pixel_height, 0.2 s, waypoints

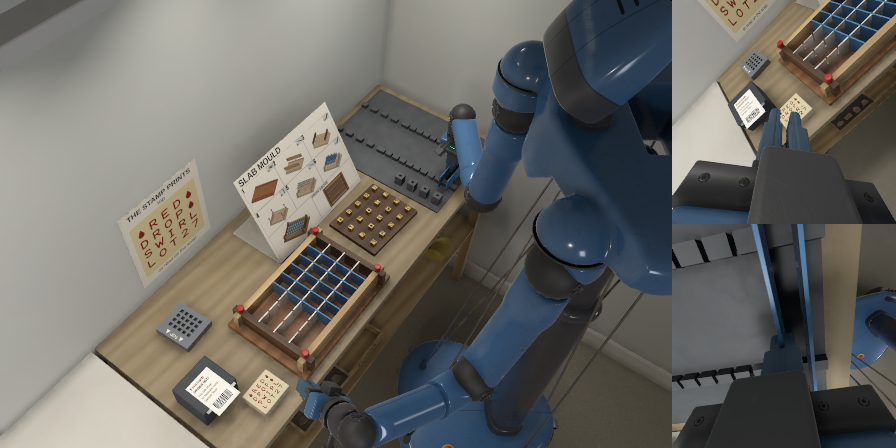R 407 1536 1451, 0 100 0, 81 0 -58, 3. L -46 1329 584, -48 57 67, 83 55 12, 10. Base. Camera 1580, 1 79 62, 100 -2 0

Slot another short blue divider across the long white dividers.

R451160068501500500497 L304386251 B500500500
